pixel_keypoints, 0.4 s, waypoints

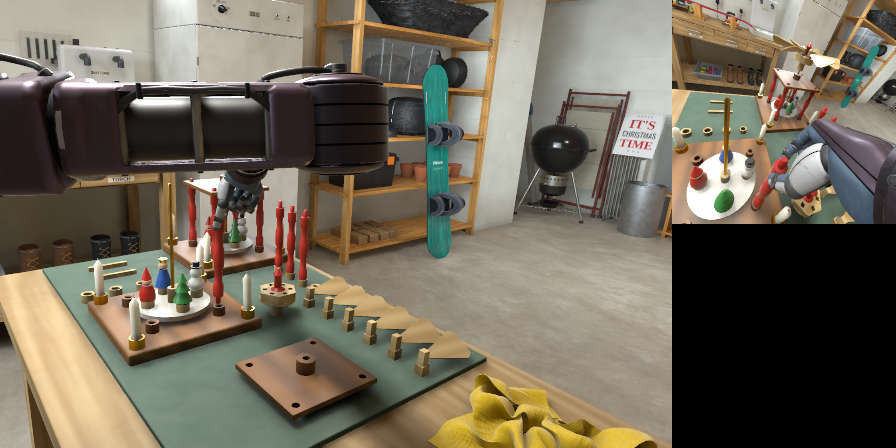R -192 -4 831, -40 88 24, 1 -25 97, 6, tips 13 25 104, 13 51 105, 5 37 55, -9 35 48, -18 35 44. Base. Camera 422, 6 -96 -26

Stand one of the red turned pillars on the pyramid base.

R410400505382500509385496501t501508498i501493498m500500500r500500500l500499501 B500500500
